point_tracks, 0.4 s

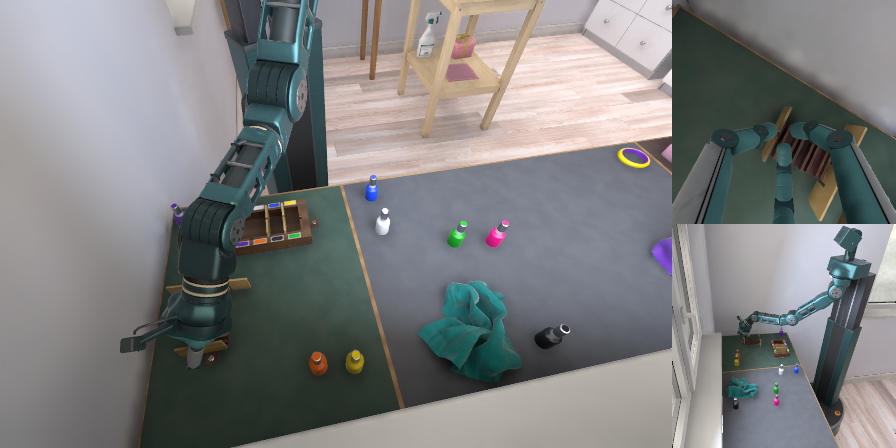R -245 199 540, -40 61 68, -19 -79 59, 20, tips 0 -19 152, 16 9 152, -15 9 152. Base. Camera 622, -1 -59 -80
0: (200.5, 309.0, 0.458)
1: (191.9, 349.9, 0.529)
2: (193.7, 326.8, 0.552)
3: (0.000, -0.019, 0.152)
4: (0.016, 0.009, 0.152)
5: (-0.015, 0.009, 0.152)
base: (0.000, 0.000, 0.000)

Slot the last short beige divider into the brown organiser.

0: (205.5, 313.7, 0.473)
1: (196.4, 352.7, 0.544)
2: (198.0, 330.3, 0.567)
3: (0.000, -0.017, 0.152)
4: (0.015, 0.009, 0.152)
5: (-0.016, 0.009, 0.152)
